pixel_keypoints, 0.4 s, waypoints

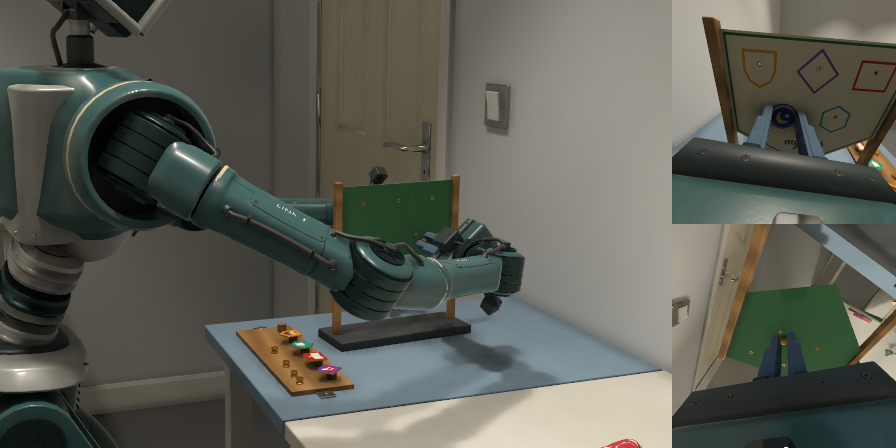R 152 31 1637, -43 -18 88, -70 69 -20, 10. L 128 17 1690, 44 18 -88, -89 23 -39, 32. Base. Camera 522, 1 -98 -20

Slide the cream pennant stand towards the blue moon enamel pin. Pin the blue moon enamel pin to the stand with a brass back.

R628547503593519502584531504 L540495500568516504579511496 B500500500
